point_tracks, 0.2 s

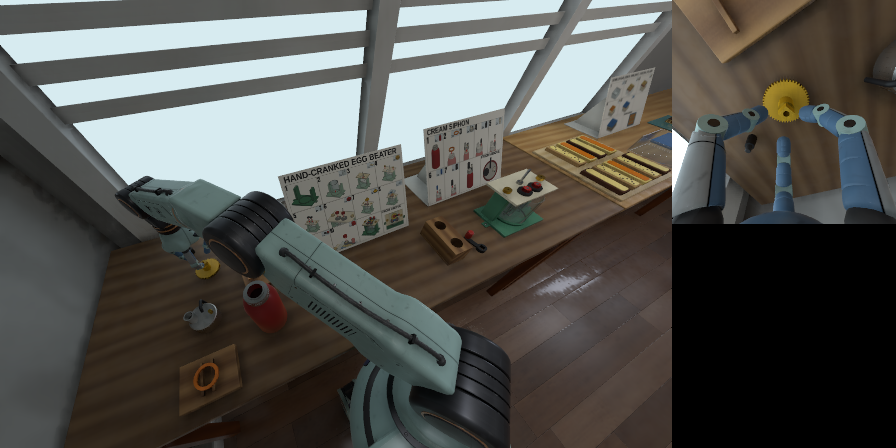R -425 103 693, 0 65 76, -49 67 -56, 41, tips 0 -29 146, 25 14 147, -25 14 147. Base. Head -25 50. Camera 666, 0 -64 -76
0: (176.2, 232.6, 0.601)
1: (205.5, 249.1, 0.710)
2: (188.9, 264.1, 0.675)
3: (0.000, -0.029, 0.146)
4: (0.025, 0.014, 0.147)
5: (-0.025, 0.014, 0.147)
base: (0.000, 0.000, 0.000)
head: (-0.437, 0.871)

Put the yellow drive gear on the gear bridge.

0: (177.8, 234.4, 0.606)
1: (206.7, 250.6, 0.715)
2: (190.2, 265.5, 0.680)
3: (0.000, -0.029, 0.147)
4: (0.024, 0.014, 0.146)
head: (-0.435, 0.872)
